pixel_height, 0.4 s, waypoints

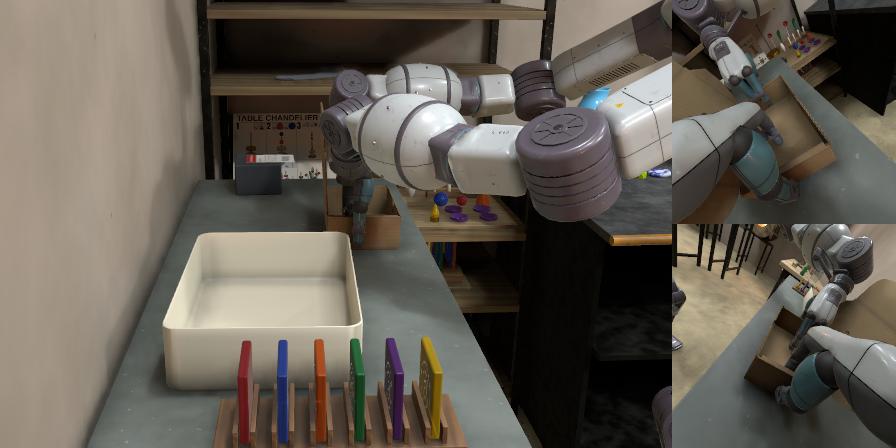R 47 468 1565, -1 100 -9, -2 -9 -100, 0, tips 21 43 152, 25 69 152, 9 56 75. L 43 477 1389, 0 100 -8, 4 -8 -100, 47, tips 21 -13 154, 21 -105 154, 9 -55 93. Base. Camera 504, 0 32 95, 100 -1 0

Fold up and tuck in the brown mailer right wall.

R355199038499500498500t504525490i503483492m500499504 L355234019497500499486t501498499i502504501m500500500 B500500500
